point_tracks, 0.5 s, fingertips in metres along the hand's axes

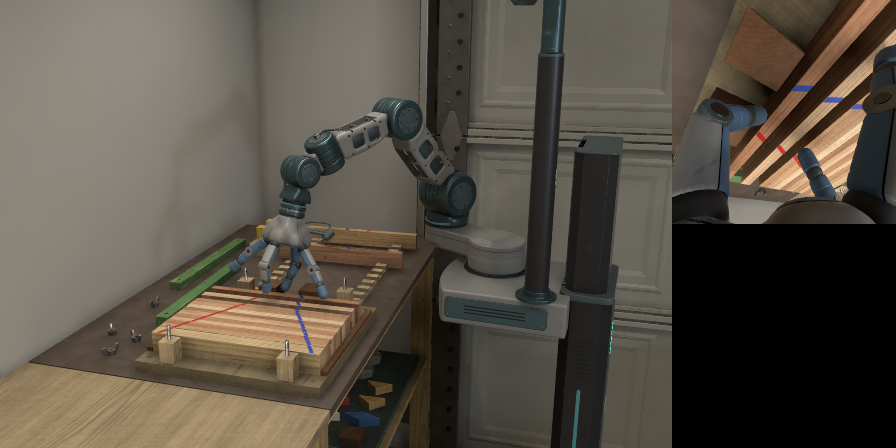R -134 138 1656, -21 97 7, -44 -3 -90, 59, tips 0 -40 157, 120 0 141, 0 38 158, -120 0 141. Base. Camera 679, -1 -96 -27
0: (286.5, 232.2, 1.647)
1: (284.4, 283.2, 1.691)
2: (266.3, 284.9, 1.621)
3 thumb: (0.000, -0.040, 0.157)
4 index: (0.120, 0.000, 0.141)
5 middle: (0.000, 0.038, 0.158)
6 ring: (-0.120, 0.000, 0.141)
base: (0.000, 0.000, 0.000)

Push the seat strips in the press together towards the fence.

0: (284.9, 242.9, 1.672)
1: (284.4, 298.6, 1.701)
2: (256.0, 289.0, 1.605)
3 thumb: (0.000, -0.056, 0.158)
4 index: (0.123, 0.000, 0.138)
5 middle: (0.000, 0.057, 0.158)
6 ring: (-0.123, 0.000, 0.138)
